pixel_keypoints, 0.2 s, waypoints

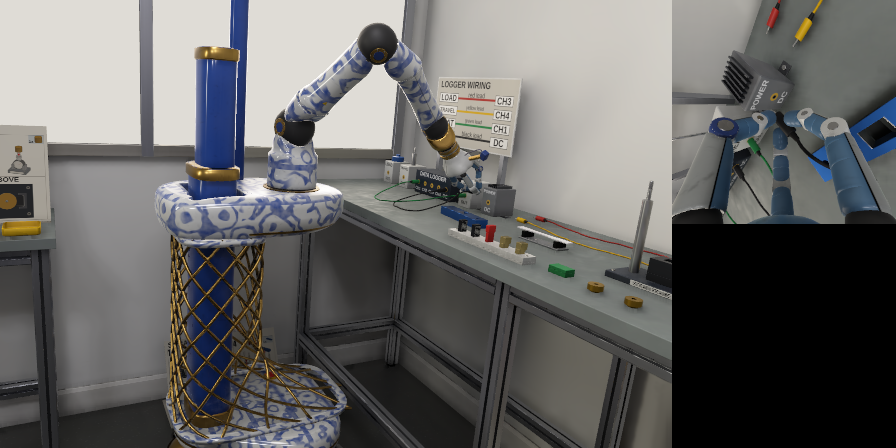R 414 -103 1670, 56 68 48, -70 69 -16, 13, tips 0 -19 146, 12 2 144, -12 1 144. Base. Camera 1190, 7 -97 -23

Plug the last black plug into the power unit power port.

R620414504640453504636460505t500500500i486499493m514499493
